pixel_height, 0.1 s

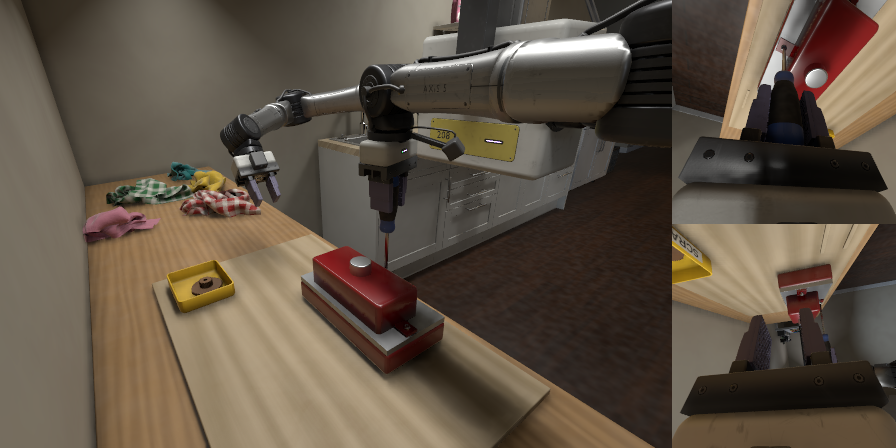R -169 252 752, 38 75 -55, 83 0 56, 34. L 81 196 546, 0 100 0, -64 0 -77, 29. Base. Camera 427, -1 40 92, 100 3 0

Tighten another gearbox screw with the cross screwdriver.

R266196175 L387200229500563501472 B500500500
